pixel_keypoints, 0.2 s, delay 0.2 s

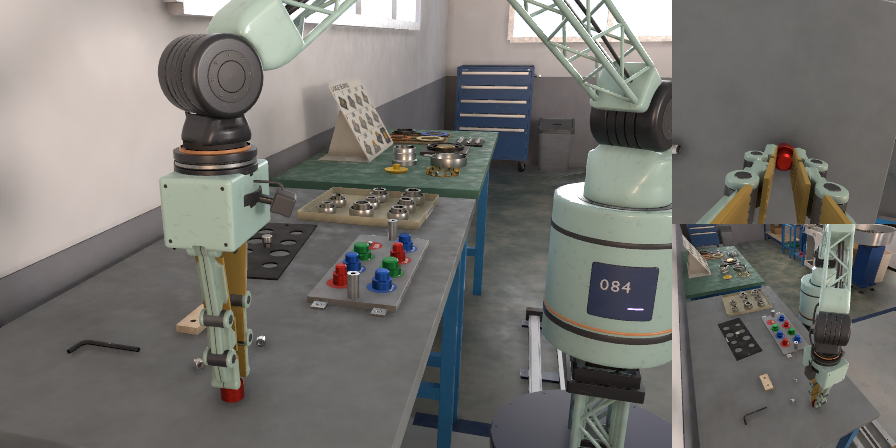R -128 168 744, 1 96 29, -23 28 -93, 18. Base. Camera 1218, -1 -96 -29

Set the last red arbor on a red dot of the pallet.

R405494540413627527407635550 B500500500
